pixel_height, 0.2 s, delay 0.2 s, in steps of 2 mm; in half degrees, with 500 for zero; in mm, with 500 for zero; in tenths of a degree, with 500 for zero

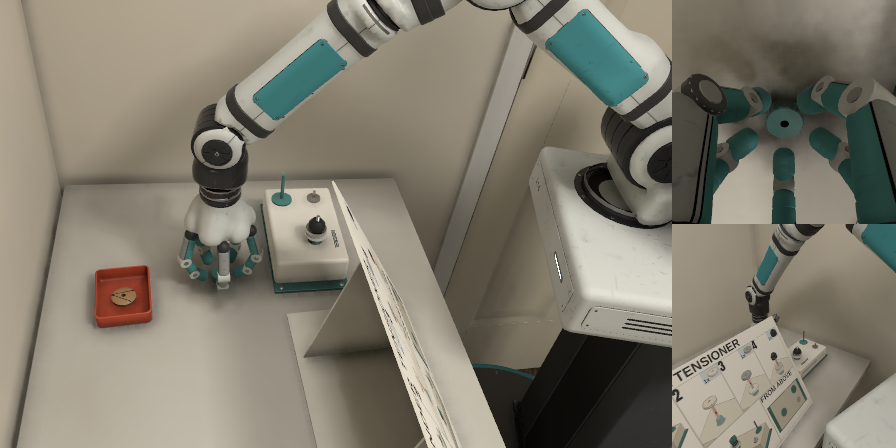R -93 744 713, 0 100 0, 75 0 -66, 41, tips 0 -29 146, 27 -9 146, 17 23 146, -17 23 146, -28 -8 146. Base. Camera 1550, 8 66 75, 99 -12 0

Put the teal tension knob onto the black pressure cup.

R219271397500500500501t500500500i500500500m500500500r500500500l500500500
